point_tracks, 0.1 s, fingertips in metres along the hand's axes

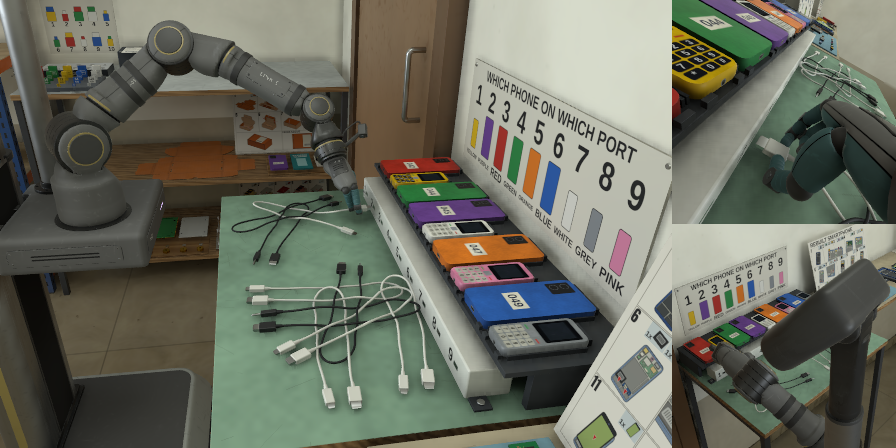R 46 -25 1093, 33 83 45, 9 44 -89, 6, tips 15 25 90, 15 50 92, 5 38 54. Base. Camera 502, 1 -89 -46
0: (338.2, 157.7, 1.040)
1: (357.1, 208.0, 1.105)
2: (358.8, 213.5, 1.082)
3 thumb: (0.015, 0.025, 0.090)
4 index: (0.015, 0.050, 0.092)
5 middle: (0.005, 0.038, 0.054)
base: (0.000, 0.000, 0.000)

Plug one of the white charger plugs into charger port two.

0: (343.2, 157.4, 1.041)
1: (361.8, 208.3, 1.104)
2: (363.3, 212.5, 1.086)
3 thumb: (0.015, 0.029, 0.089)
4 index: (0.016, 0.046, 0.090)
